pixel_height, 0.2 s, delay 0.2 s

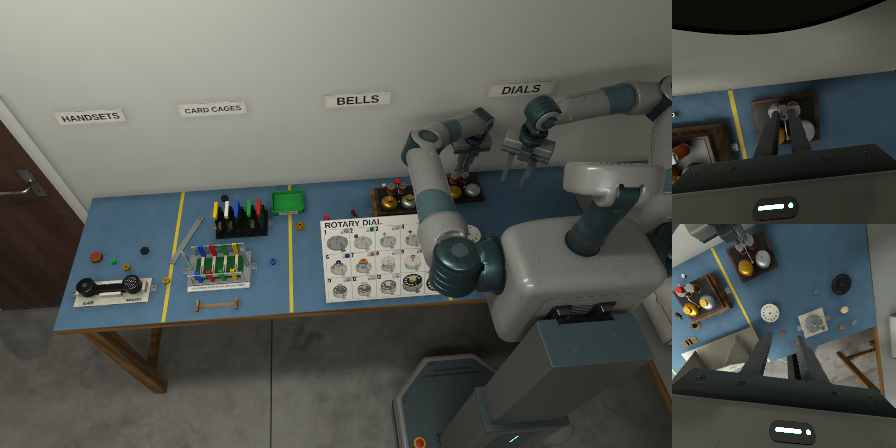R 512 1074 920, 0 100 0, 90 0 -43, 44. L 453 1322 1197, -1 99 10, 99 0 11, 17. Base. Camera 1421, -2 81 58, 100 2 0

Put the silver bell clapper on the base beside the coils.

R512179347 L461167095500500500483 B500500500
